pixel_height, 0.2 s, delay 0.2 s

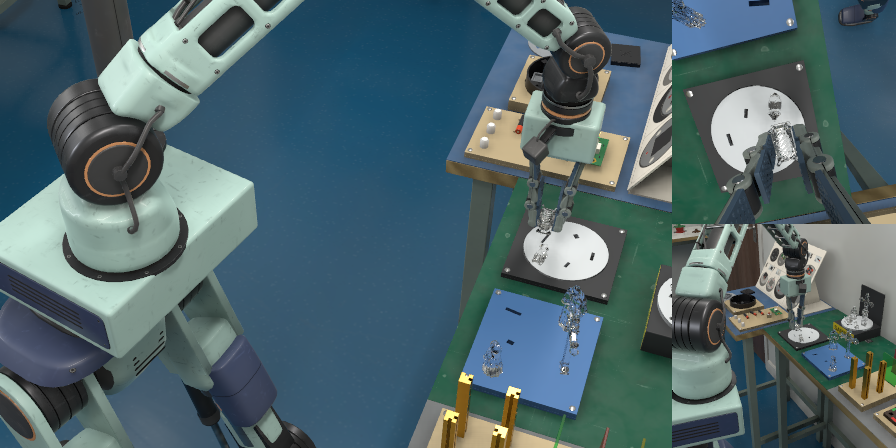R 282 961 1039, 0 100 0, -94 0 34, 21. Base. Camera 1034, -1 69 73, 100 2 0

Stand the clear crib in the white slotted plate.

R548215056501530500479
